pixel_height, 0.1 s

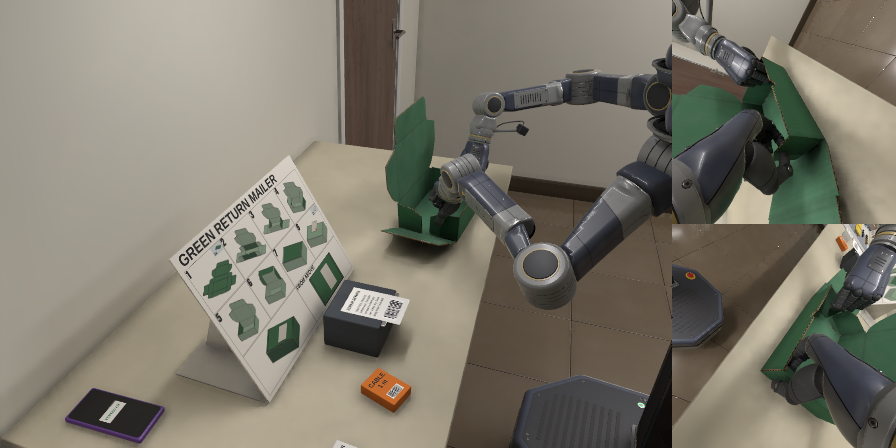R 368 713 1352, 0 98 22, -38 20 -90, 4, tips 18 33 125, 22 53 124, 6 52 122, -10 44 55, -22 42 51. L 241 700 1164, -34 93 16, -42 0 -91, 0, tips 17 -37 106, 19 -51 107, 7 -45 63, -10 -42 56, -22 -42 51. Base. Camera 742, -1 51 86, 100 2 0

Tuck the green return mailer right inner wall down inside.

R471195012500499500496t499520493i499496499m500499499r500499502l501500500 L437223036499500500500t504478486i505519484m500501501r500500500l500500500 B500500500
